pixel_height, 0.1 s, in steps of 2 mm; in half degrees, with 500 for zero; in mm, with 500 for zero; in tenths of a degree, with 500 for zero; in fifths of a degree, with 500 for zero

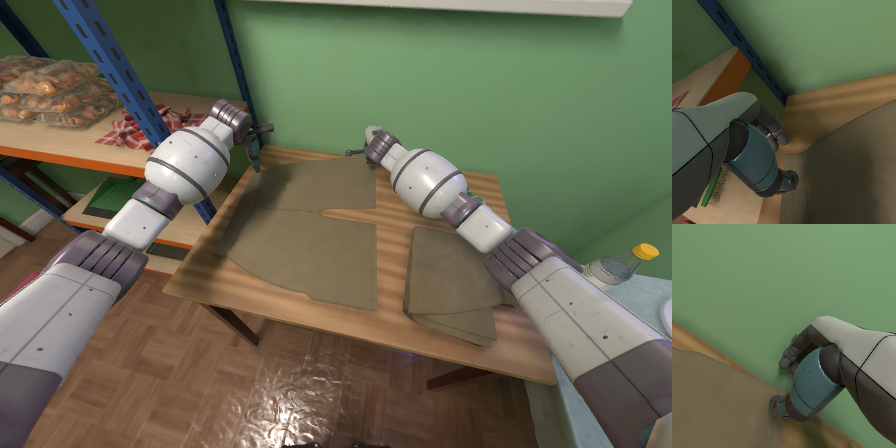R 132 560 798, 3 91 42, 9 -42 90, 46, tips 21 25 153, 30 91 155, 6 92 154. L -298 555 733, 0 100 0, 31 0 -95, 45, tips 21 -25 153, 30 -91 155, 6 -91 154. Base. Head 0 52. Camera 1385, 0 78 62, 100 0 0

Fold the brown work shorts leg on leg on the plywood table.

R369151413501500500499t499500500i500500499m500499500 L255161415500500500499t500500500i500500500m500500500 B500500500
